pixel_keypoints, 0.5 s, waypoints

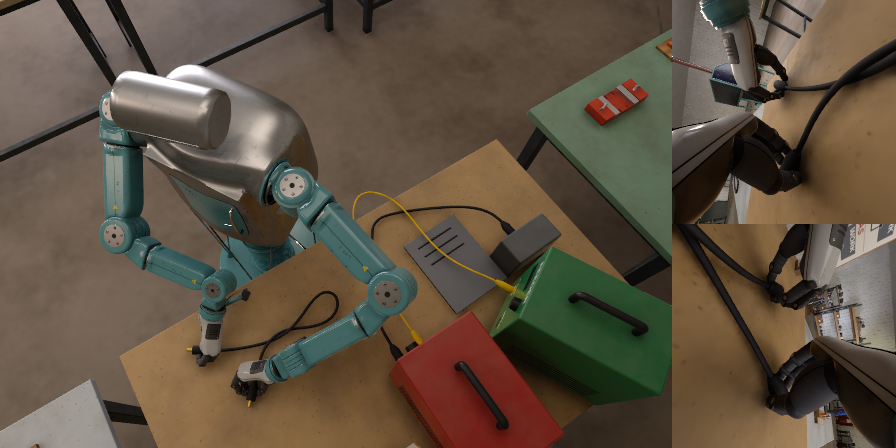R -351 335 1300, -47 47 75, 11 87 -47, 20, tips 15 28 125, 21 64 126, 4 63 126. L -215 425 1257, -14 76 63, 98 20 -2, 20, tips 15 -28 125, 21 -63 126, 4 -63 126. Base. Camera 1334, -1 -41 -91

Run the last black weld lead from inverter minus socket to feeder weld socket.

R381665497368679494368692500t502522493i499485494m500493496 L418704497420746497411743497t502477492i499516494m501507497 B500500500
